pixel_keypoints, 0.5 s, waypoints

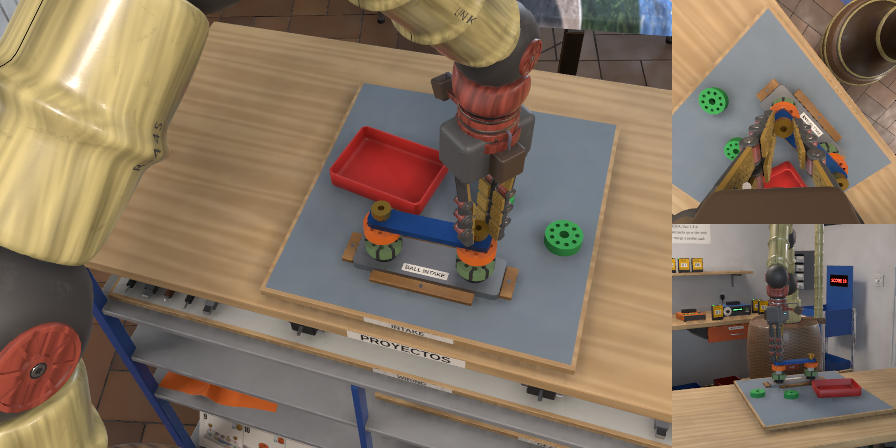R 174 1 927, 9 62 78, -86 45 -25, 23. Camera 868, -9 -62 -78

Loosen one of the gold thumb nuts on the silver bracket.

R645398500635482506644517493
